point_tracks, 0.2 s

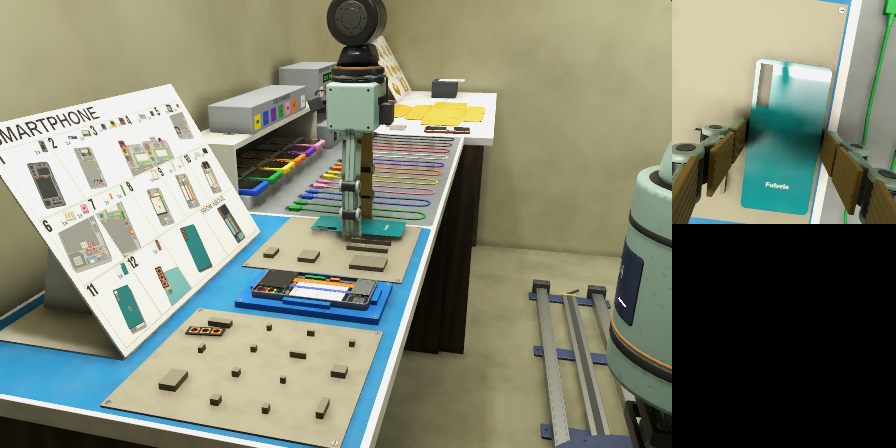R 40 -15 1053, 1 94 34, 26 -33 91, 83. Camera 1181, -1 -94 -35
0: (356.9, 149.7, 1.013)
1: (350.2, 224.0, 1.007)
2: (363.2, 205.9, 1.100)

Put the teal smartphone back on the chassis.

0: (357.0, 149.6, 1.012)
1: (351.0, 222.9, 1.012)
2: (362.6, 206.7, 1.095)
